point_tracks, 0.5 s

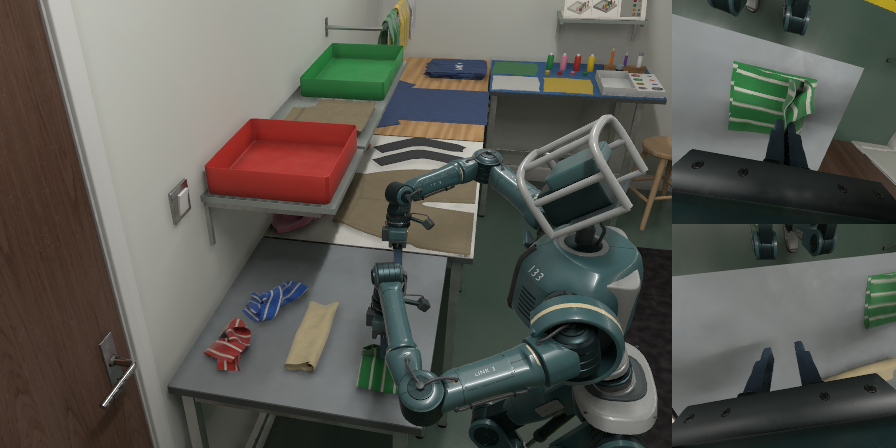R 174 119 1734, 1 96 29, -15 28 -95, 30. L 117 304 1468, 1 90 43, -24 42 -88, 3. Base. Camera 1095, -3 -86 -51
0: (397.7, 224.4, 1.699)
1: (397.4, 262.4, 1.757)
2: (396.4, 268.6, 1.710)
10: (385.6, 308.3, 1.417)
11: (383.7, 353.8, 1.458)
12: (385.3, 348.1, 1.478)
base: (0.000, 0.000, 0.000)

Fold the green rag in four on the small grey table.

0: (397.7, 224.5, 1.700)
1: (397.5, 262.5, 1.758)
2: (396.4, 268.7, 1.710)
10: (390.7, 298.9, 1.490)
11: (386.5, 347.8, 1.500)
12: (387.7, 345.0, 1.519)
